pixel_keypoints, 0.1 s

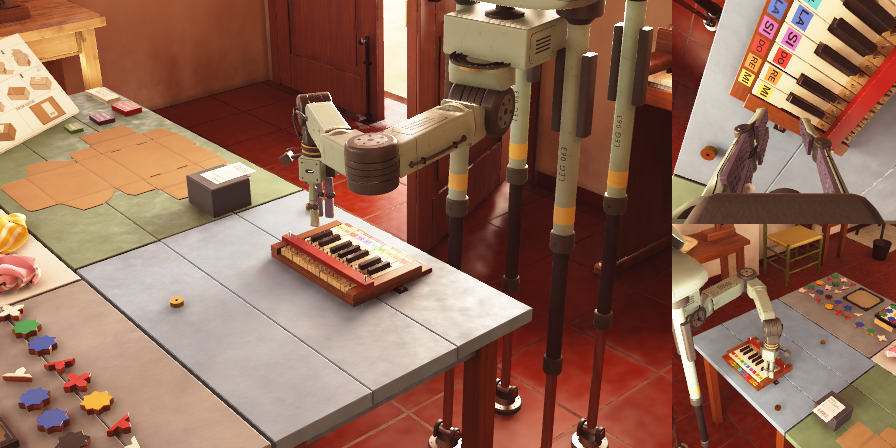R -36 -22 2125, 3 90 44, -38 42 -82, 40. Base. Camera 999, -3 -89 -45

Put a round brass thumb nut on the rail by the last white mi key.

R476393526482458526476475525 B500500500
